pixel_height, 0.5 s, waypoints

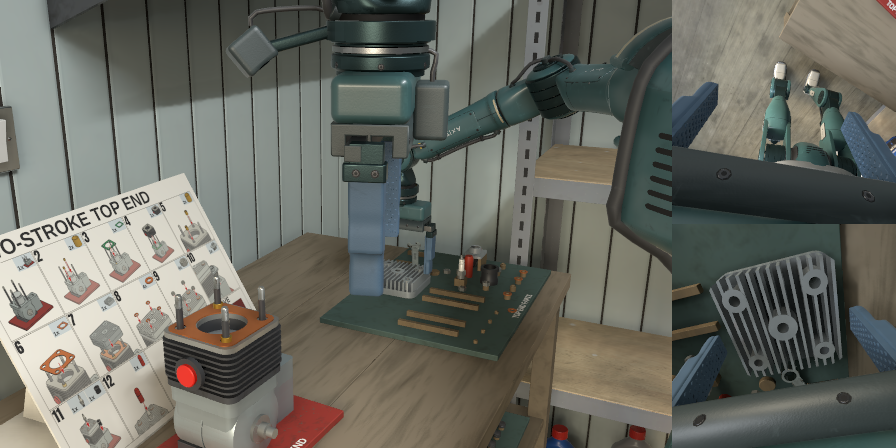R 117 459 1256, 0 100 1, -89 -1 46, 110. L 28 157 465, 0 100 0, 17 0 99, 110. Base. Camera 516, 0 29 96, 100 0 0

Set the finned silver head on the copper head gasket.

R397275028500500500500 L376244359 B500500500
